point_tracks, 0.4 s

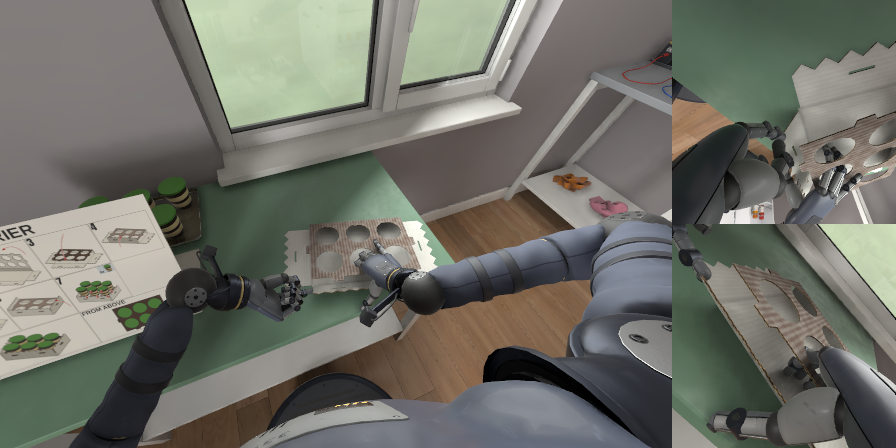R 91 153 659, 2 53 85, -50 -73 47, 78, tips 69 7 115, 22 96 121, 2 105 123, -14 94 122, -46 127 78. L -60 119 555, 90 -31 29, -6 -76 -64, 0, tips 33 -78 95, 29 -110 121, 6 -40 64, -10 -38 59, -22 -37 55. Head -14 53. Camera 1365, 0 -61 -79
0: (375.7, 264.5, 0.557)
1: (381.7, 299.3, 0.636)
2: (360.0, 267.3, 0.682)
3: (0.069, 0.007, 0.115)
4: (0.022, 0.096, 0.121)
5: (0.002, 0.105, 0.123)
6: (-0.014, 0.094, 0.122)
7: (-0.046, 0.127, 0.078)
10: (251.8, 300.3, 0.521)
11: (306.6, 275.2, 0.549)
12: (307.8, 281.0, 0.562)
13: (0.033, -0.078, 0.095)
14: (0.029, -0.110, 0.121)
15: (0.006, -0.040, 0.064)
16: (-0.010, -0.038, 0.059)
17: (-0.022, -0.037, 0.055)
head: (-0.242, 0.919)

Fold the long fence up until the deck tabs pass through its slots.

0: (374.4, 264.0, 0.569)
1: (379.6, 296.7, 0.648)
2: (361.9, 271.0, 0.689)
3: (0.062, 0.043, 0.114)
4: (0.021, 0.095, 0.122)
5: (0.009, 0.097, 0.128)
6: (-0.013, 0.093, 0.122)
7: (-0.037, 0.118, 0.090)
10: (254.1, 299.2, 0.522)
11: (308.5, 273.6, 0.548)
12: (309.8, 279.5, 0.561)
14: (0.025, -0.100, 0.125)
